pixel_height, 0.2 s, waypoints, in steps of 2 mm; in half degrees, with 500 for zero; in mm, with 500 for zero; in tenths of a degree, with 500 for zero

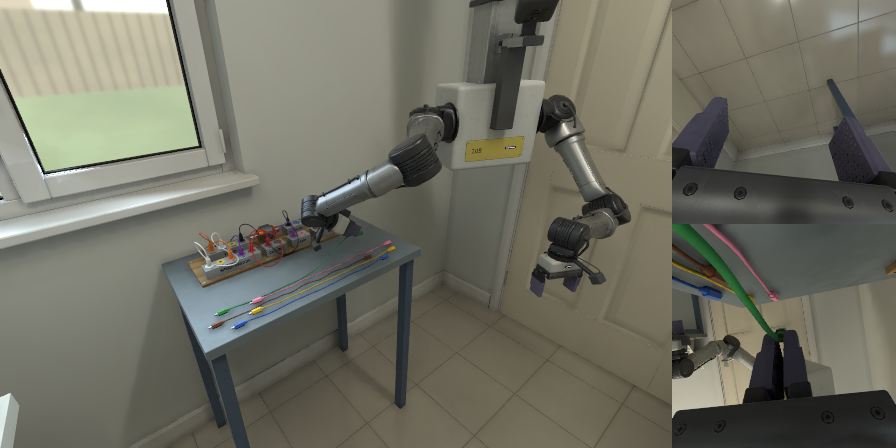R 35 484 966, 69 58 42, -52 0 86, 5. L 588 605 783, 0 100 0, -99 0 -15, 94. Base. Camera 1371, -2 43 90, 100 5 0

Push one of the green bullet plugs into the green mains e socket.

R351222458493528516495 L552287383 B500500500
